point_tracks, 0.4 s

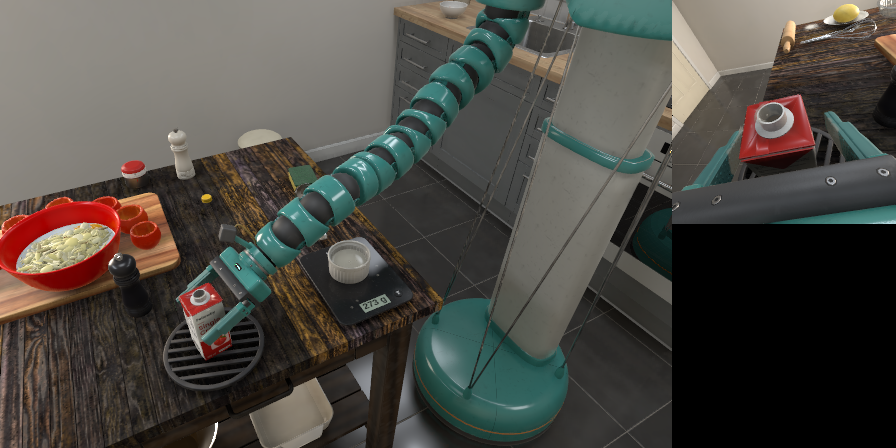R -235 158 766, -72 67 -18, -61 -49 62, 94. Camera 702, 0 -78 -62
0: (249.8, 267.4, 0.788)
1: (211.1, 337.7, 0.731)
2: (182.7, 296.0, 0.801)

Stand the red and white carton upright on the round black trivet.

0: (249.9, 267.5, 0.788)
1: (213.4, 341.0, 0.726)
2: (181.0, 293.4, 0.806)
